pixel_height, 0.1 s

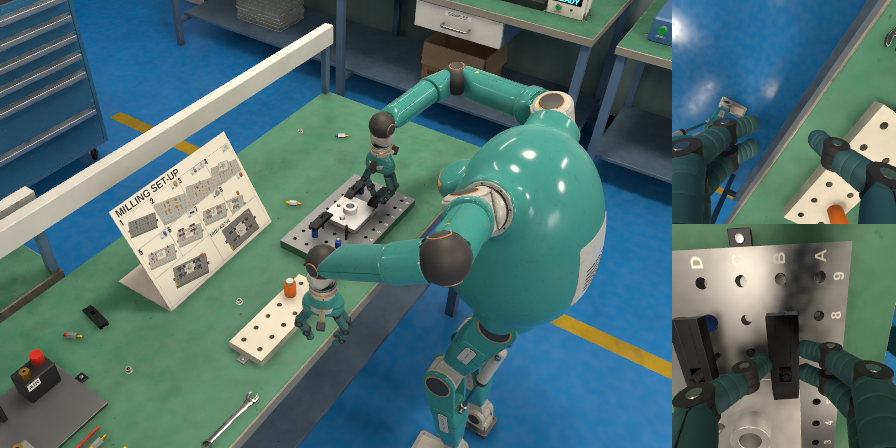R 139 1231 1533, 2 100 -2, 82 -2 -57, 20, tips 0 -18 145, 12 18 146, -12 18 146. L -15 1189 970, 0 100 0, -99 0 10, 41, tips 0 30 145, 12 -29 147, -12 -29 146. Base. Camera 1311, 1 66 75, 100 -1 0

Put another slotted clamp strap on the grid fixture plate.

R378194077500500500485t500514495i500488496m500487496 L322335122500500500499t500499500i500500500m500500500
